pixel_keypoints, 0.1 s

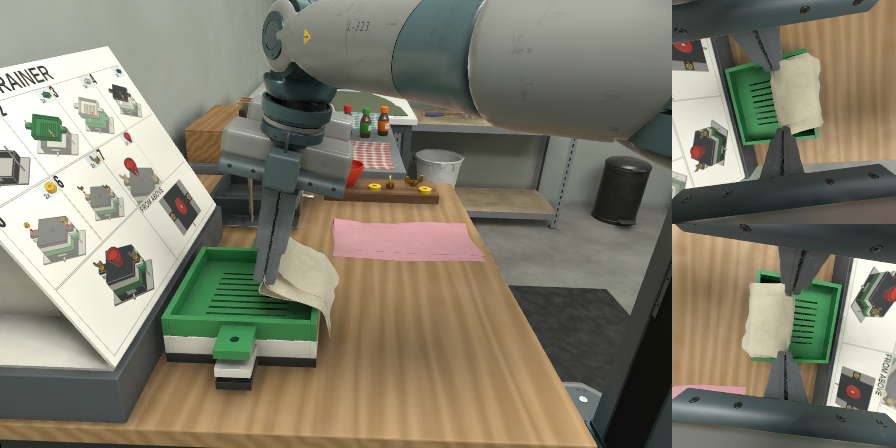R -76 2 686, -21 90 39, -98 -22 -3, 2. L -80 53 574, -22 86 46, 97 22 4, 2. Base. Camera 406, 3 -91 -42

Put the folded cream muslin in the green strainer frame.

R436397514428520512410513511 L418450515408586513393581513
